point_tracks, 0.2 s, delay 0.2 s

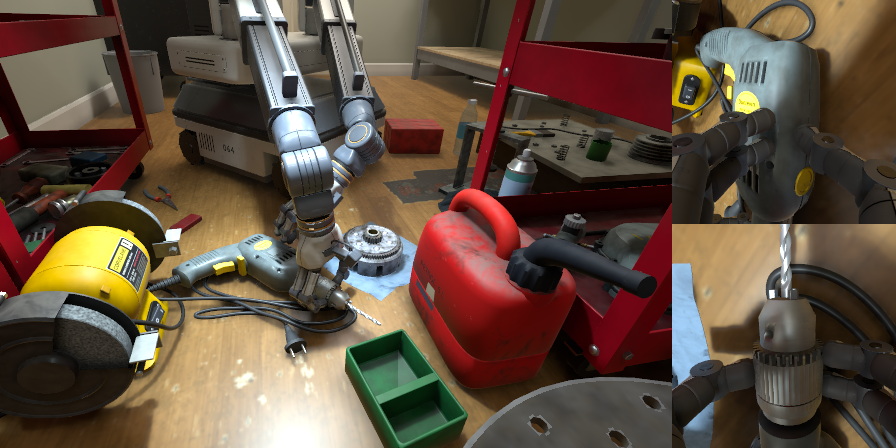R -13 126 637, 11 83 55, -63 49 -61, 36, tips 0 -24 131, 12 29 130, -12 29 131. L -99 22 719, -65 76 4, 42 31 85, 13, tips 0 16 145, 12 -14 146, -12 -14 147. Camera 467, 3 -85 -52
0: (318.5, 239.7, 0.571)
1: (337.4, 283.2, 0.654)
2: (317.6, 302.2, 0.620)
3: (0.000, -0.024, 0.131)
4: (0.012, 0.029, 0.130)
5: (-0.012, 0.029, 0.131)
10: (324.7, 189.3, 0.715)
11: (291.1, 236.1, 0.733)
12: (282.6, 231.6, 0.705)
13: (0.000, 0.016, 0.145)
14: (0.012, -0.014, 0.146)
15: (-0.012, -0.014, 0.147)

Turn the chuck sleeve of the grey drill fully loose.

0: (306.1, 252.2, 0.556)
1: (335.2, 283.4, 0.647)
2: (321.6, 301.0, 0.630)
3: (0.000, -0.003, 0.119)
4: (0.012, 0.015, 0.125)
5: (-0.012, 0.008, 0.123)
10: (324.8, 191.0, 0.718)
11: (289.9, 236.8, 0.732)
12: (284.7, 234.1, 0.715)
13: (0.000, 0.015, 0.145)
14: (0.012, -0.015, 0.147)
15: (-0.012, 0.003, 0.140)
